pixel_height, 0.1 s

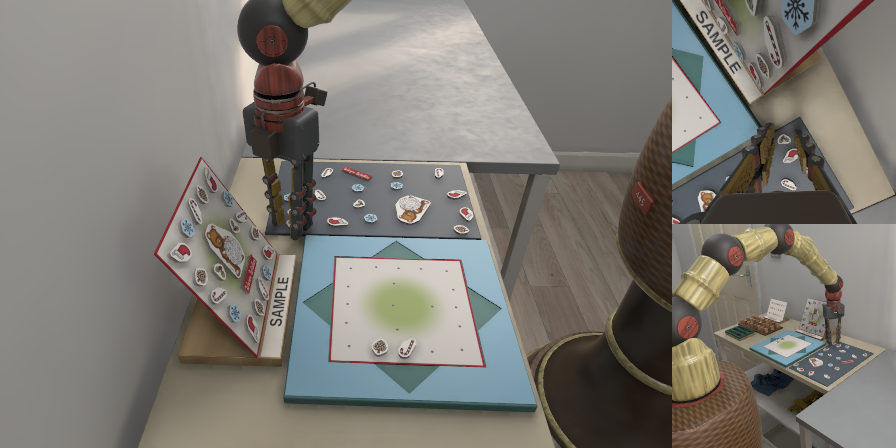R -69 467 599, 1 100 0, -86 1 52, 31. Camera 495, 0 63 78, 100 0 0

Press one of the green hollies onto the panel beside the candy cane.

R289217027500500500485
